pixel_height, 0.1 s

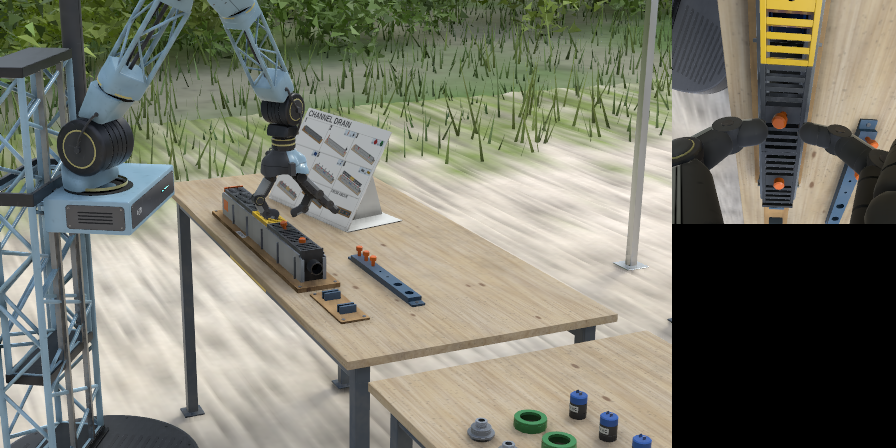R -131 805 2661, 0 100 0, 92 0 39, 30, tips 0 -28 158, 30 124 157, 0 26 160, -30 124 157. Base. Camera 925, 0 30 96, 100 0 0

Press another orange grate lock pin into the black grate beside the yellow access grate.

R283218114499501500493t500505500i500500500m500495500r500500500 B500500500
